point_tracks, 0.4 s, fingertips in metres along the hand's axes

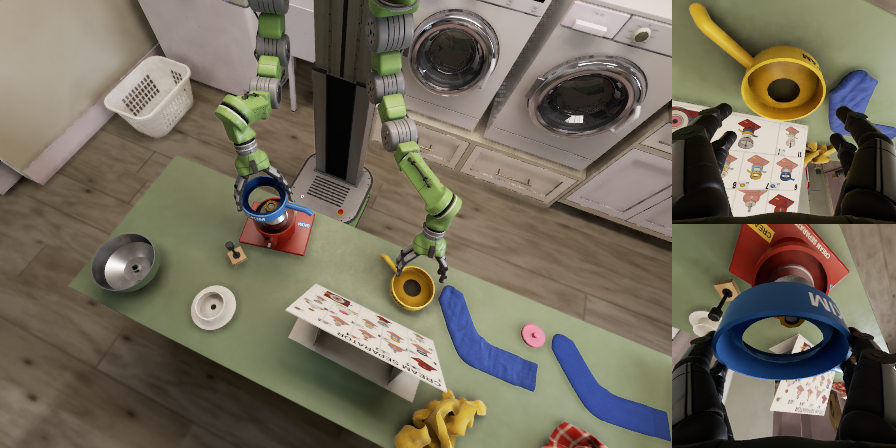R -218 -84 968, 16 78 61, 91 -36 22, 126, tips 19 -76 145, 18 74 146, -18 74 146, -18 -77 145. L 262 150 1004, -9 80 59, 99 14 -4, 117, tips 18 66 147, 18 -66 146, -18 -66 147, -18 66 147. Base. Camera 1080, 3 -43 -90
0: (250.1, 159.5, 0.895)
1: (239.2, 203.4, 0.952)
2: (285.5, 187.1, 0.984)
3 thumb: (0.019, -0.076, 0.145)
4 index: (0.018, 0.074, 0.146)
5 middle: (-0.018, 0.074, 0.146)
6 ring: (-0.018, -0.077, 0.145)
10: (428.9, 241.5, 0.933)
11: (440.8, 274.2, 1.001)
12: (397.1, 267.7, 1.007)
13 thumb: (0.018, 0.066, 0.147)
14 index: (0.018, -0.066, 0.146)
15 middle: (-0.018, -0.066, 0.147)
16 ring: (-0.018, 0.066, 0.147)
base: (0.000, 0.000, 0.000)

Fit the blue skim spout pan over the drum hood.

0: (253.6, 161.8, 0.905)
1: (245.7, 205.2, 0.964)
2: (288.1, 187.6, 0.996)
3 thumb: (0.018, -0.067, 0.148)
4 index: (0.018, 0.057, 0.151)
5 middle: (-0.018, 0.056, 0.151)
6 ring: (-0.018, -0.054, 0.152)
10: (428.8, 241.6, 0.933)
11: (440.7, 274.2, 1.001)
12: (396.9, 267.8, 1.006)
14 index: (0.018, -0.067, 0.146)
15 middle: (-0.018, -0.067, 0.147)
